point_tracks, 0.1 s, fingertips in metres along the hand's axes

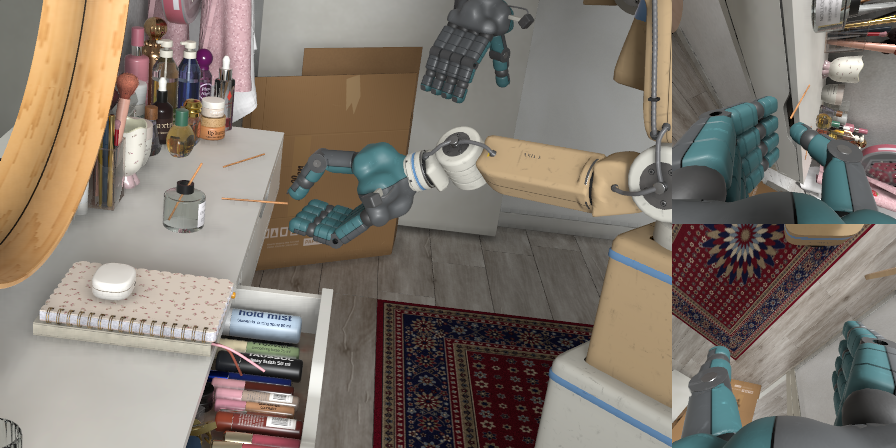R 282 -293 2087, -10 92 39, -74 19 -65, 156, tips 0 -96 181, 43 93 184, 14 93 184, -14 93 184, -43 93 184. L -44 -34 1613, -88 24 40, -35 -91 -23, 16, tips 0 22 180, 43 -19 184, 14 -19 184, -14 -19 184, -43 -19 184. Camera 605, 11 -92 -39
0: (482.3, 21.3, 2.041)
1: (500.2, 75.4, 2.144)
2: (444.0, 83.9, 2.030)
3 thumb: (0.000, -0.096, 0.181)
4 index: (0.043, 0.093, 0.184)
5 middle: (0.014, 0.093, 0.184)
6 ring: (-0.014, 0.093, 0.184)
7 little: (-0.043, 0.093, 0.184)
10: (375.8, 182.3, 1.565)
11: (303.3, 191.1, 1.609)
12: (311.4, 211.8, 1.618)
13 thumb: (0.000, 0.022, 0.180)
14 index: (0.043, -0.019, 0.184)
15 middle: (0.014, -0.019, 0.184)
16 ring: (-0.014, -0.019, 0.184)
17 little: (-0.043, -0.019, 0.184)

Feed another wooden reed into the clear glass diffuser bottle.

0: (482.2, 21.4, 2.041)
1: (500.0, 75.5, 2.144)
2: (443.8, 84.0, 2.030)
10: (368.2, 184.5, 1.562)
11: (296.4, 190.9, 1.609)
12: (303.8, 212.3, 1.616)
14 index: (0.043, -0.019, 0.183)
17 little: (-0.043, -0.019, 0.183)
